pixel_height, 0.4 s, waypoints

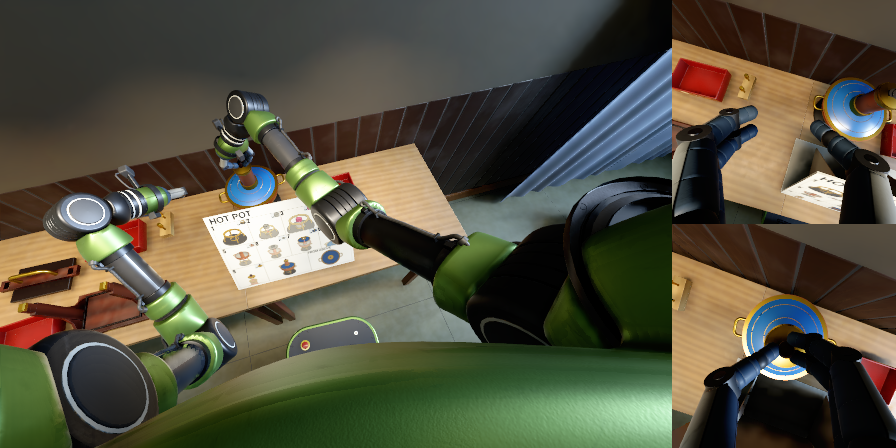R -305 641 530, -20 94 27, 75 -3 66, 8, tips 0 -13 145, 12 12 146, -12 12 146. L -452 585 357, -27 82 51, 88 -1 47, 58, tips 0 38 146, 12 -37 147, -12 -37 147. Base. Camera 907, 0 90 44, 100 0 0

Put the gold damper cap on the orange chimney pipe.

R238163264500500500502t500498500i500502500m500501500 L165200322500500500499t500500500m500500500 B500500500
